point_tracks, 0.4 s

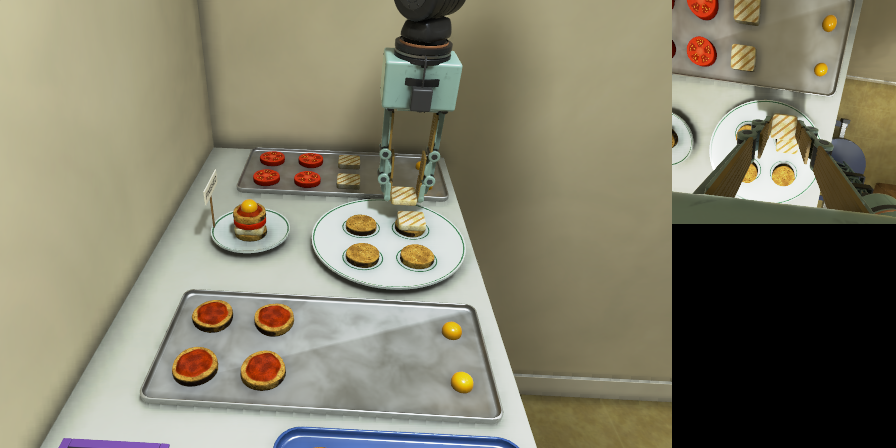R 127 -70 927, -4 82 57, 100 5 -1, 47. Camera 521, 3 -83 -55
0: (411.6, 124.9, 0.860)
1: (385.5, 184.3, 0.928)
2: (421.5, 186.2, 0.927)

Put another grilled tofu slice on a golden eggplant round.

0: (425.4, 150.3, 0.776)
1: (396.2, 214.4, 0.843)
2: (435.8, 216.2, 0.842)
